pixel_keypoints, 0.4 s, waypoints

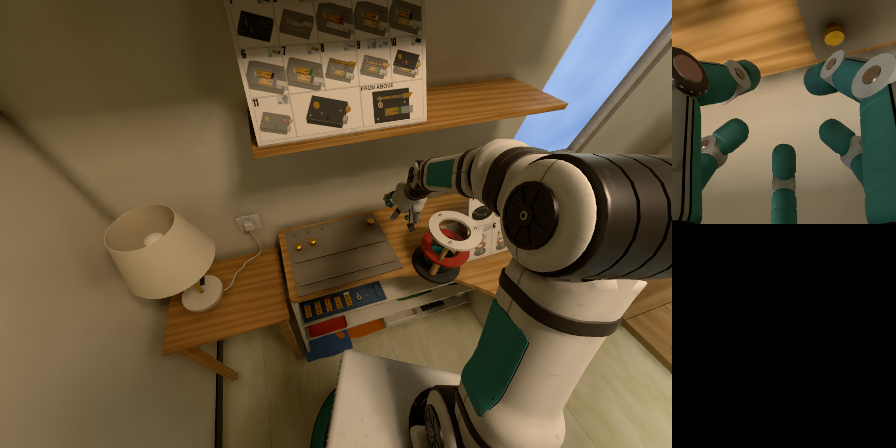R 224 -55 836, 1 25 97, -54 -81 22, 53, tips 0 -37 147, 33 -11 147, 20 27 147, -19 27 147, -32 -11 147. Camera 817, 0 -66 -75

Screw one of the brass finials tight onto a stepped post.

R560464558560487556544474545t500505500i499500500m500499500r500500500l501500500
